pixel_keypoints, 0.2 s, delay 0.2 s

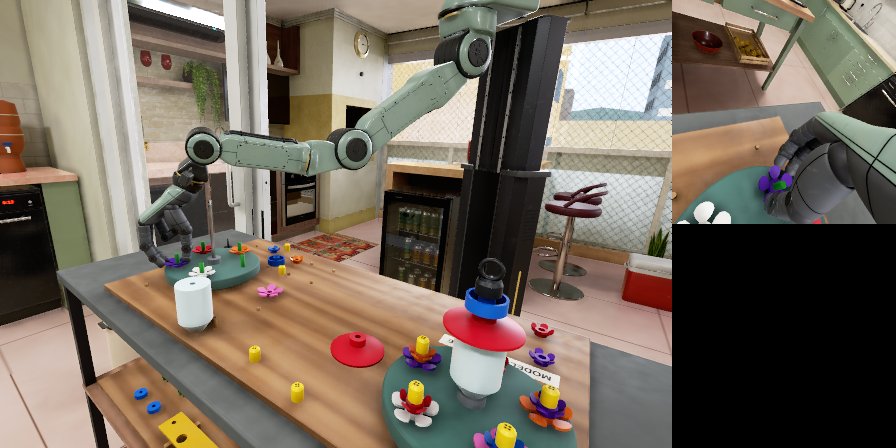R -371 74 764, 15 95 26, -99 15 4, 35, tips 20 28 149, 31 82 150, 9 82 150, -13 50 70. Base. Camera 345, 3 -96 -26

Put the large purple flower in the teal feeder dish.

R323470500350543500325549500t500497500i500504500m500504500r500500501 B500500500
